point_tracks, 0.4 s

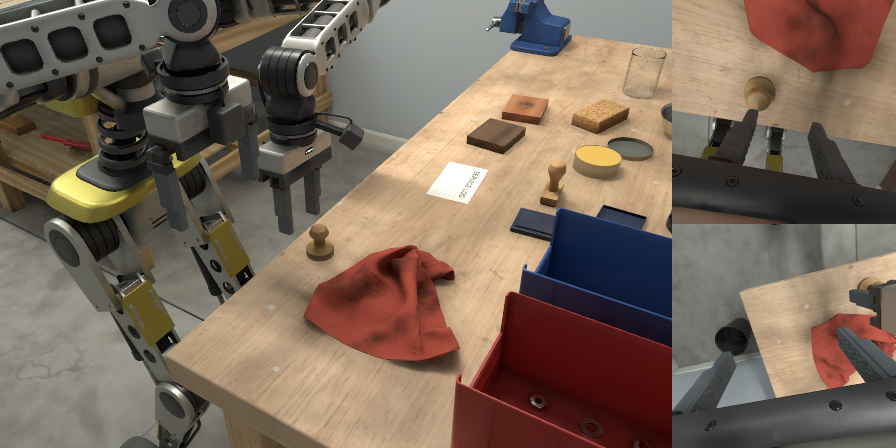R -137 -36 669, 4 81 58, 55 -50 67, 110. L -53 -13 851, 3 86 51, -55 44 -71, 55. Camera 569, -3 -81 -58
0: (196.9, 92.4, 0.599)
1: (173.3, 220.0, 0.625)
2: (251.6, 166.5, 0.712)
10: (292.9, 137.0, 0.790)
11: (282.8, 225.7, 0.825)
12: (313.5, 203.6, 0.878)

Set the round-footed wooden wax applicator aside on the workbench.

0: (197.1, 92.3, 0.599)
1: (173.5, 219.9, 0.625)
2: (251.8, 166.4, 0.712)
10: (313.0, 161.7, 0.832)
11: (303.6, 244.3, 0.869)
12: (329.8, 223.5, 0.918)
